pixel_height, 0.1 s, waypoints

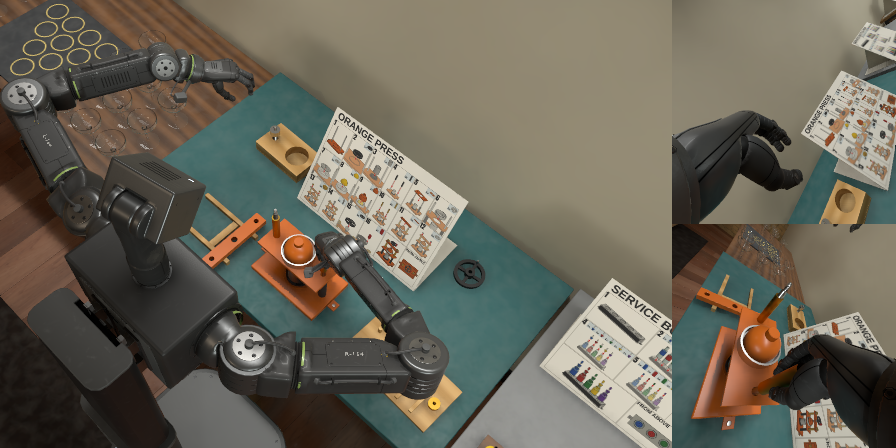R 39 1428 768, 2 100 -2, -30 3 95, 11, tips 13 25 105, 20 49 105, 5 48 105, -9 35 47, -18 35 43. L -169 1246 1114, 41 91 8, -89 42 -19, 34, tips 13 -16 105, 20 -62 105, 5 -63 106, -8 -34 55, -18 -33 49. Base. Camera 1622, 4 85 52, 100 -5 0

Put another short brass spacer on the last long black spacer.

R323260195500500501489t502512497i499494498m500495498r500500500l501499501 L240093376500500501501t499501500i501500500m500500500r500500500l500500500 B499500500
